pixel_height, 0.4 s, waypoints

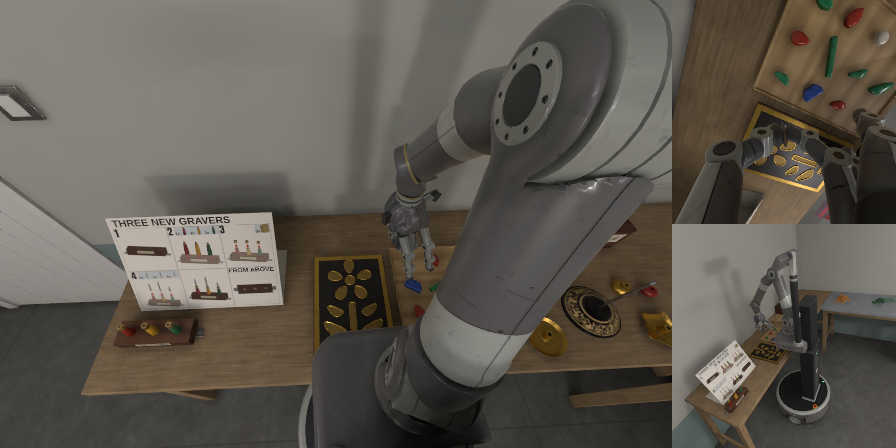R 176 666 415, 5 100 -6, 44 -8 -90, 1, tips 0 -14 175, 30 98 175, 0 11 177, -30 95 176. Base. Head -6 54. Camera 835, 0 81 58, 100 0 0

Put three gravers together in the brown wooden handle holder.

R348257172499456501499t500512495i500500500m500481491r500500500 B500500500 E500500
